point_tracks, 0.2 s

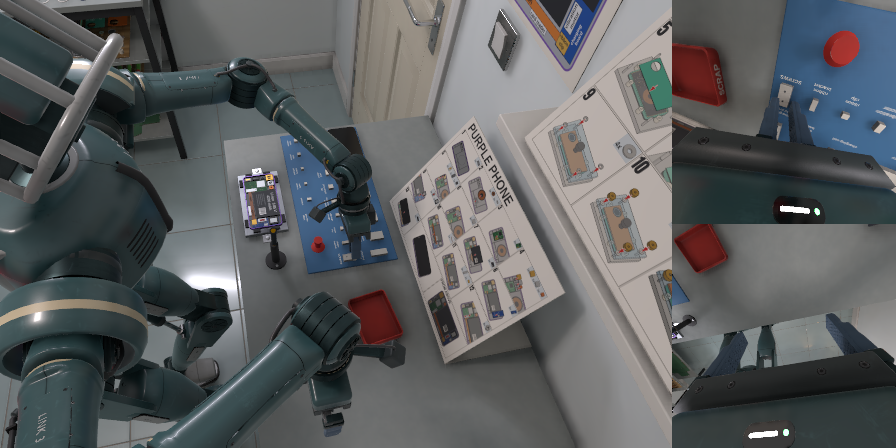R -19 230 719, -4 57 82, 22 81 -55, 110. L 42 59 1150, 4 78 63, -20 -61 77, 15. Base. Camera 1004, 4 -57 -82
0: (322.9, 355.4, 0.620)
1: (312.3, 342.1, 0.754)
2: (331.3, 432.6, 0.683)
10: (352.6, 206.9, 1.075)
11: (351.9, 244.2, 1.163)
12: (355.5, 254.2, 1.137)
base: (0.000, 0.000, 0.000)

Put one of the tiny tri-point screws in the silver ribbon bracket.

0: (322.9, 355.4, 0.620)
1: (312.3, 342.2, 0.754)
2: (331.3, 432.6, 0.683)
10: (351.8, 208.0, 1.078)
11: (351.7, 245.1, 1.167)
12: (355.4, 255.1, 1.140)
